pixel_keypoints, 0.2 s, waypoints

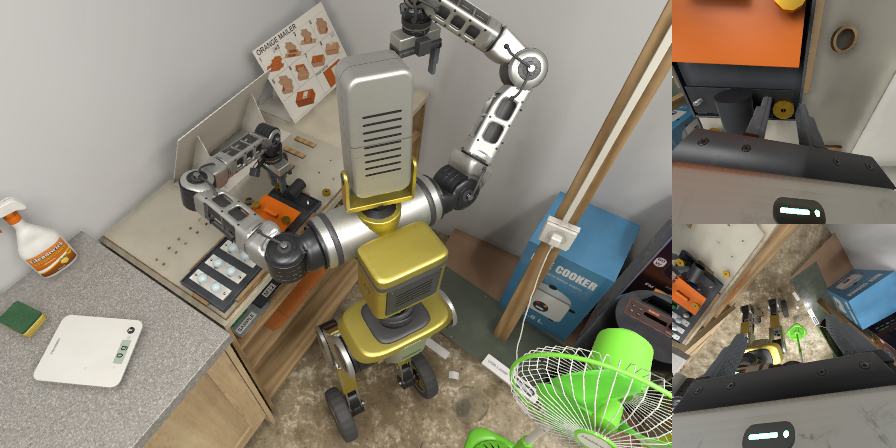R 192 -377 1114, 6 62 78, 90 -37 23, 110. L -186 -126 1427, 5 62 78, -71 -53 47, 35. Base. Camera 1088, -6 -62 -78

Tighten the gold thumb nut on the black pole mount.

L436400500441438495444444505
